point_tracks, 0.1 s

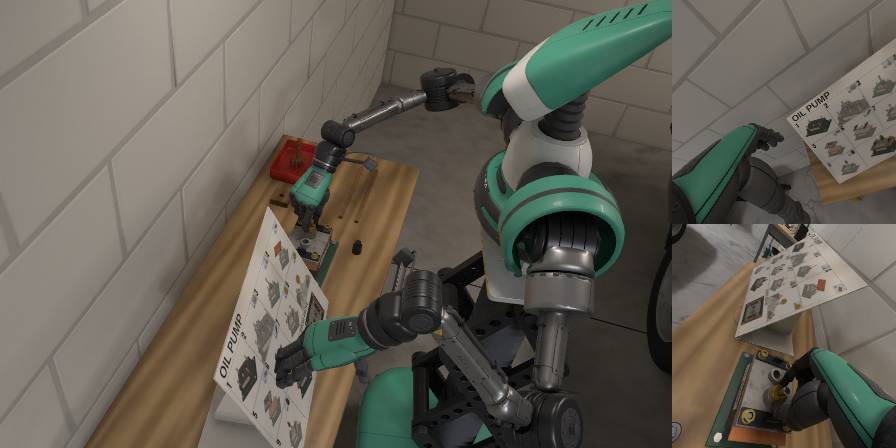R -59 0 1529, -12 74 66, -51 52 -68, 10, tips 15 30 124, 15 65 125, 7 45 63, -10 43 56, -22 41 51. L -16 215 943, -11 74 67, 99 14 0, 96, tips 15 12 123, 21 -106 124, 4 -106 125, -13 -107 122, -28 -104 102. Base. Camera 1132, 11 -74 -67
0: (315.0, 183.3, 1.450)
1: (313.6, 219.7, 1.539)
2: (306.7, 226.4, 1.519)
3: (0.015, 0.030, 0.124)
4: (0.015, 0.065, 0.125)
5: (0.007, 0.045, 0.063)
6: (-0.010, 0.043, 0.056)
7: (-0.022, 0.041, 0.051)
10: (332.5, 318.0, 0.863)
11: (363.2, 376.1, 0.943)
12: (284.5, 365.0, 0.942)
13: (0.015, 0.012, 0.123)
14: (0.021, -0.106, 0.124)
15: (0.004, -0.106, 0.125)
16: (-0.013, -0.107, 0.122)
17: (-0.028, -0.104, 0.102)
base: (0.000, 0.000, 0.000)

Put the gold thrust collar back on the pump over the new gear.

0: (315.0, 184.5, 1.452)
1: (312.4, 221.9, 1.538)
2: (307.8, 226.3, 1.524)
3: (0.015, 0.038, 0.122)
4: (0.016, 0.057, 0.123)
7: (-0.021, 0.041, 0.052)
10: (332.3, 318.2, 0.863)
11: (363.0, 376.3, 0.943)
12: (284.4, 365.1, 0.942)
